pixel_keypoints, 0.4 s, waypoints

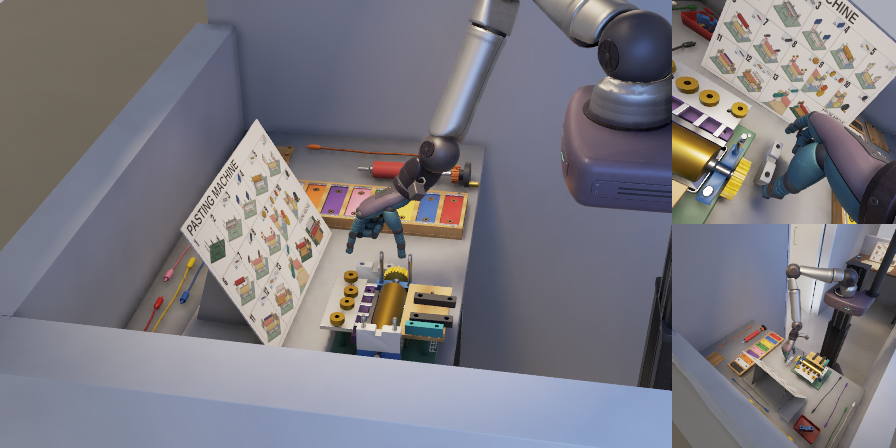R 77 50 1896, 0 90 44, -98 -9 18, 61, tips 15 -5 125, 15 98 126, 6 43 74, -10 40 66, -21 39 59. Base. Camera 1156, -3 -84 -54

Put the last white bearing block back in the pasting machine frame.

R539478511556562511519558510t500500500i500500500m500500500l499500499 B500500500
